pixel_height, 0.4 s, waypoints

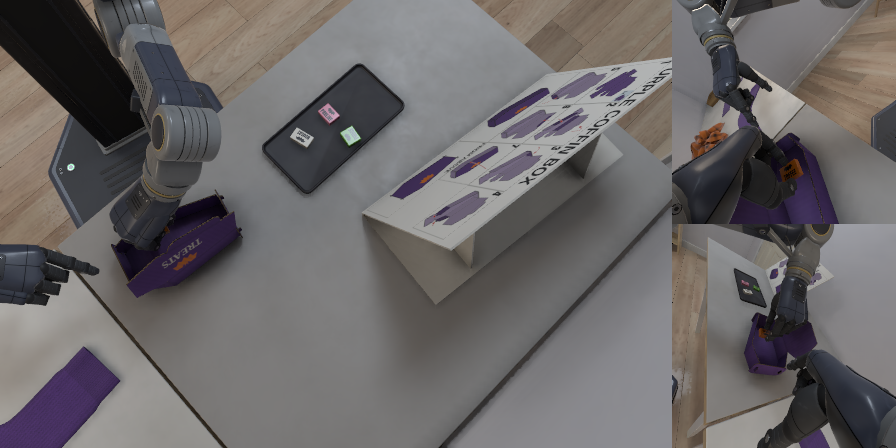R -411 814 145, 9 100 0, 100 -9 3, 71, tips 15 -12 123, 15 105 124, 6 43 74, -10 40 66, -22 39 59. L -275 841 221, 4 100 -5, 84 -1 54, 10, tips 15 -29 124, 15 -64 125, 7 -45 63, -10 -42 56, -22 -42 50. Base. Camera 916, 0 97 26, 100 0 0

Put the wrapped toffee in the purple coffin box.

R052271102500500500501t500500500i501500500m500500500r500499499l500500500 L155240029499505500490t501490497i501510497m500500500r500500500l500500500 B500500500
